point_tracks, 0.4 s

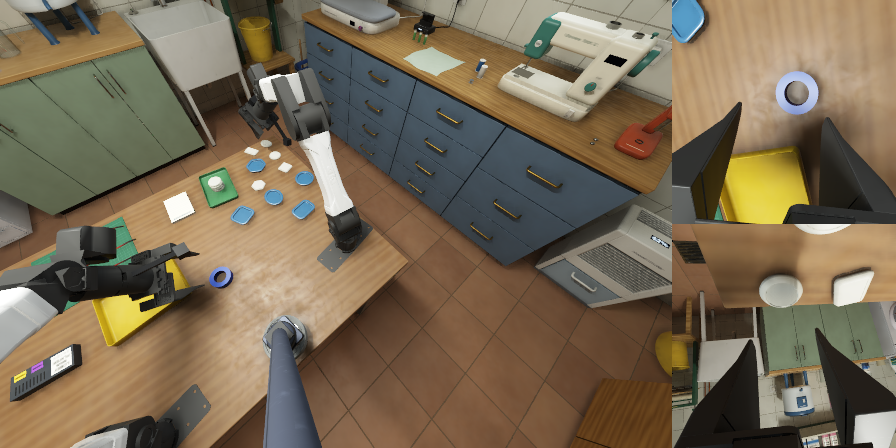R -287 -358 882, -57 8 82, -52 74 -43, 56. L -337 111 542, 24 14 96, 28 94 -21, 75. Camera 1489, 0 -51 -86
0: (272.6, 117.7, 0.784)
1: (268.3, 126.5, 0.898)
2: (255.6, 137.3, 0.865)
10: (143.2, 272.4, 0.427)
11: (198.8, 288.7, 0.532)
12: (192.7, 250.2, 0.552)

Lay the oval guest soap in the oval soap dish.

0: (274.9, 124.6, 0.801)
1: (270.3, 133.0, 0.915)
2: (258.1, 143.9, 0.881)
